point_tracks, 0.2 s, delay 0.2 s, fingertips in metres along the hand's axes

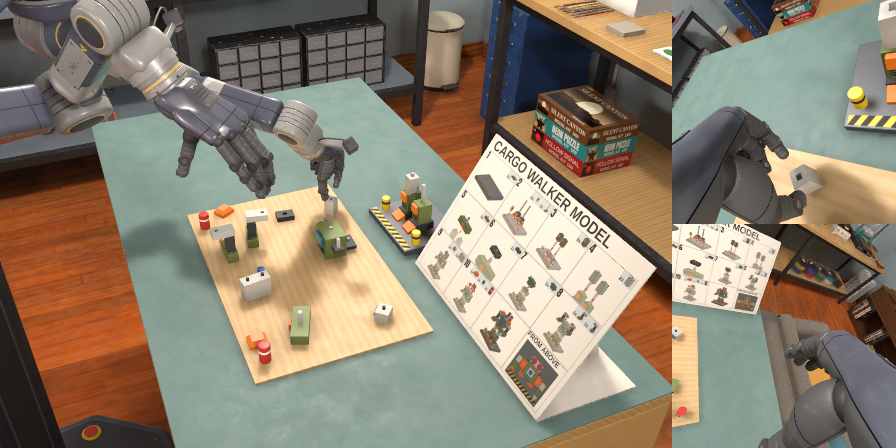R -146 -65 951, 0 81 58, 97 14 -20, 96, tips 15 -12 123, 21 106 124, 4 106 125, -13 107 122, -28 104 102. L -11 -76 1550, 1 81 58, -43 53 -73, 23, tips 15 -20 124, 15 -73 125, 6 -43 74, -10 -40 66, -21 -39 60. Base. Camera 914, -1 -81 -59
0: (214.0, 89.5, 0.881)
1: (182.3, 168.1, 0.963)
2: (265.4, 179.3, 0.939)
3 thumb: (0.015, -0.012, 0.123)
4 index: (0.021, 0.106, 0.124)
5 middle: (0.004, 0.106, 0.125)
6 ring: (-0.013, 0.107, 0.122)
7 little: (-0.028, 0.104, 0.102)
10: (328.8, 138.0, 1.480)
11: (325.3, 192.5, 1.534)
12: (334.0, 182.7, 1.566)
13 thumb: (0.015, -0.020, 0.124)
14 index: (0.015, -0.073, 0.125)
15 middle: (0.006, -0.043, 0.074)
16 ring: (-0.010, -0.040, 0.066)
17 little: (-0.021, -0.039, 0.060)
base: (0.000, 0.000, 0.000)

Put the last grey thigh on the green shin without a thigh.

0: (213.9, 89.4, 0.881)
1: (182.2, 168.0, 0.963)
2: (265.2, 179.2, 0.940)
10: (329.2, 141.4, 1.485)
11: (326.3, 194.8, 1.542)
12: (333.3, 186.6, 1.568)
13 thumb: (0.015, -0.027, 0.123)
14 index: (0.015, -0.066, 0.124)
15 middle: (0.006, -0.043, 0.073)
17 little: (-0.021, -0.039, 0.059)
